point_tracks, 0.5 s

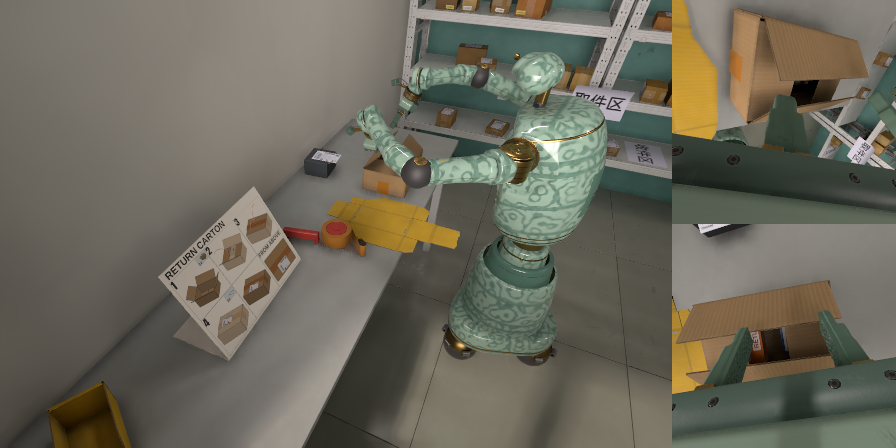R 247 -429 1664, -39 60 70, 36 -60 72, 70. L 161 -291 1523, 23 29 93, 33 -92 21, 0. Base. Camera 1725, 0 -77 -63
0: (409.0, 96.5, 1.581)
1: (391.4, 124.8, 1.632)
2: (396.9, 115.9, 1.697)
10: (372.8, 131.1, 1.412)
11: (378.0, 144.6, 1.526)
12: (376.4, 149.2, 1.521)
base: (0.000, 0.000, 0.000)

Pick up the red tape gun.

0: (409.1, 96.5, 1.581)
1: (391.4, 124.8, 1.632)
2: (396.9, 115.9, 1.696)
10: (372.9, 131.1, 1.412)
11: (378.1, 144.5, 1.526)
12: (376.4, 149.4, 1.521)
base: (-0.054, 0.094, 0.037)
